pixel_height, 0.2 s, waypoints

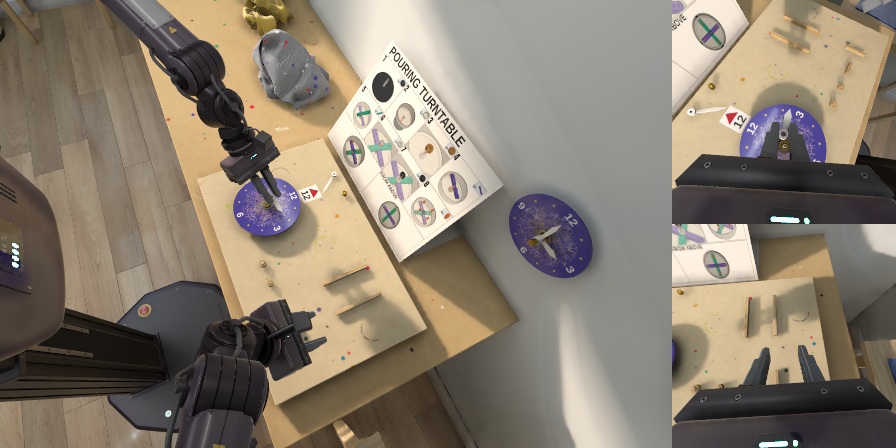R 3 644 90, 55 79 26, 44 -1 -90, 39. L -98 661 381, 40 82 -40, -67 -3 -75, 13. Base. Camera 767, 6 90 43, 100 -7 0

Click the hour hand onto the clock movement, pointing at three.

R313328124500500500500 L264194093495526491487 B500500500
